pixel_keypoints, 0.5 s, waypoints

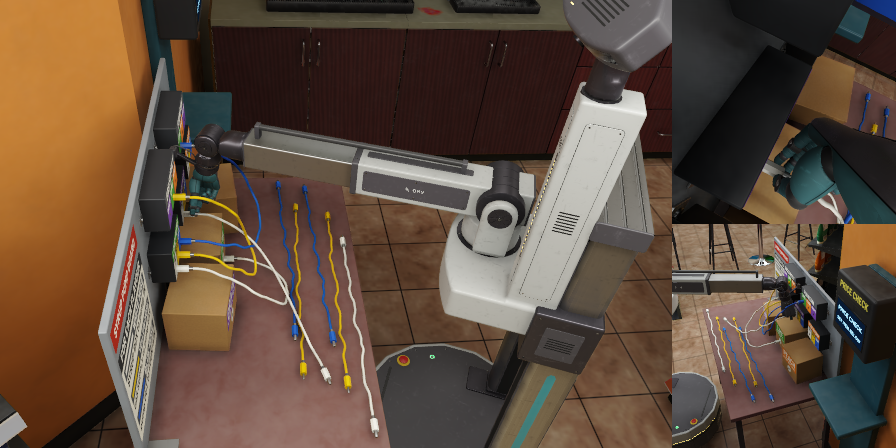R -398 -37 1680, -25 96 8, -10 -11 99, 8, tips 12 35 121, 23 60 122, 4 58 123, -8 29 64, -17 31 56. Base. Camera 2095, 6 -74 -66

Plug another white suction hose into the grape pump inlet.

R369417501358479503358479498t506526489i499488496m501485493r500500498l501500501 B500500500
